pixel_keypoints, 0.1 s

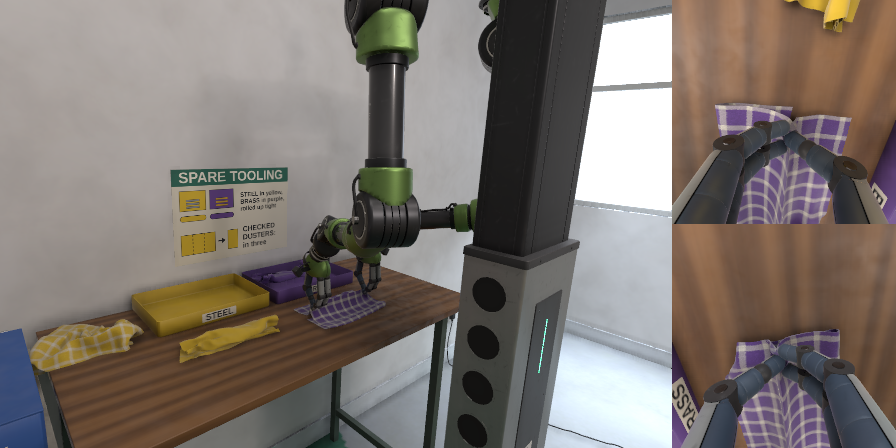R 97 204 1269, -4 98 20, 67 18 -73, 0, tips 0 -7 145, 12 3 146, -12 4 147. L -57 228 1133, -3 98 20, -67 -17 73, 0, tips 0 9 144, 12 -3 145, -12 -3 145. Base. Camera 1344, 4 -98 -21

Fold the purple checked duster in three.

R531537500527589500531592500t500524486i500483491m500480489 L480555499t500477487i500517491m500517491 B500500500
